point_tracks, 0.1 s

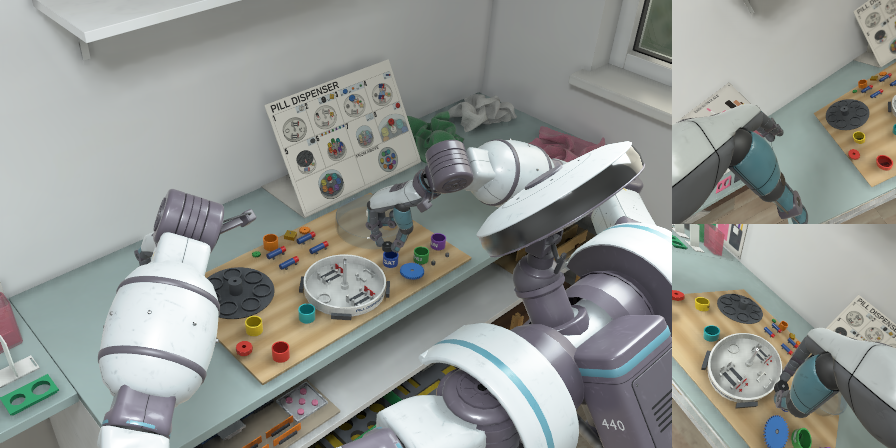R 115 39 1674, 0 81 59, -84 -32 44, 7, tips 21 39 153, 23 77 155, 9 56 78. L -267 117 1289, 0 81 59, 65 45 -61, 119, tips 22 14 152, 30 -130 154, 6 -130 154. Base. Camera 1147, 0 -80 -59
0: (389.7, 195.4, 1.604)
1: (392.5, 242.8, 1.668)
2: (381.9, 238.8, 1.680)
3: (0.021, 0.039, 0.153)
4: (0.023, 0.077, 0.155)
5: (0.009, 0.056, 0.078)
10: (168.0, 235.7, 1.218)
11: (199.4, 313.7, 1.247)
12: (156.4, 272.1, 1.332)
13: (0.022, 0.014, 0.152)
14: (0.030, -0.130, 0.154)
15: (0.006, -0.130, 0.154)
base: (0.000, 0.000, 0.000)

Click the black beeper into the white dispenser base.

0: (361.2, 199.9, 1.576)
1: (363.7, 247.6, 1.642)
2: (356.0, 244.2, 1.651)
3: (0.023, 0.056, 0.148)
4: (0.026, 0.061, 0.150)
10: (167.8, 236.0, 1.218)
11: (199.3, 313.9, 1.247)
12: (156.3, 272.3, 1.332)
